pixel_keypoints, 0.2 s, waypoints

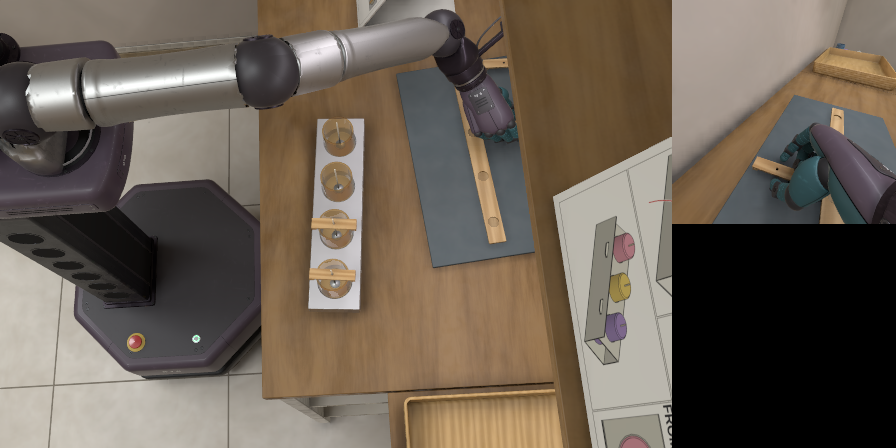R 328 -182 1293, 58 16 80, 21 92 -33, 15, tips 15 25 124, 15 69 125, 6 43 74, -10 40 66, -21 39 60. Base. Camera 2010, -8 -32 -94

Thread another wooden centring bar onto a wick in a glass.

R652321501677339500681360501t500502500i500498500m500500500r500501499l500500501 B500500500
